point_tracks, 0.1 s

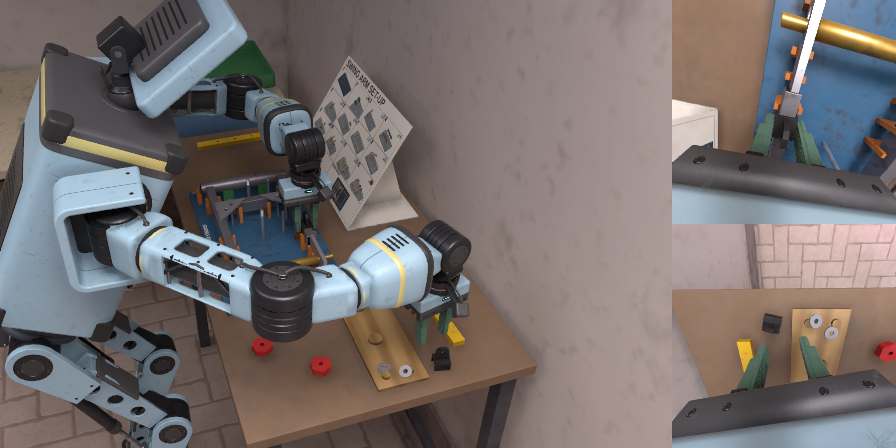R 181 204 1325, -2 80 60, -85 31 -43, 42. L -70 1 1623, -2 80 59, -94 18 -28, 27. Base. Camera 1036, 2 -80 -60
0: (437.6, 283.5, 1.253)
1: (443.9, 324.9, 1.339)
2: (417.9, 337.1, 1.312)
10: (304.2, 179.6, 1.552)
11: (294.8, 225.1, 1.616)
12: (314.3, 221.4, 1.629)
base: (0.000, 0.000, 0.000)

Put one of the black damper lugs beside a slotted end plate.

0: (438.5, 283.3, 1.252)
1: (444.2, 324.3, 1.338)
2: (419.1, 337.5, 1.310)
10: (304.2, 180.7, 1.553)
11: (292.5, 226.6, 1.616)
12: (316.6, 222.0, 1.633)
